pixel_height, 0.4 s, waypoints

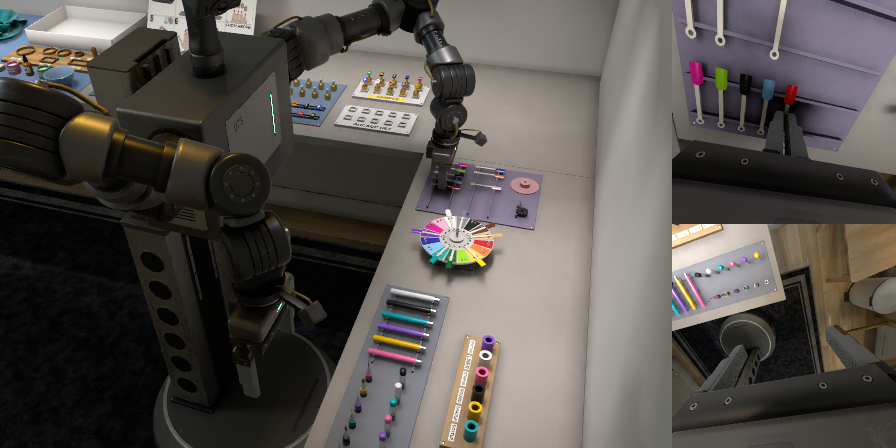R -119 738 612, 0 100 0, -34 0 -94, 110. L 240 1004 1388, 0 100 0, -31 0 -95, 5. Base. Camera 1023, -2 63 77, 100 3 0

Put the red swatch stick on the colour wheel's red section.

L442179025500500500497 B500500500
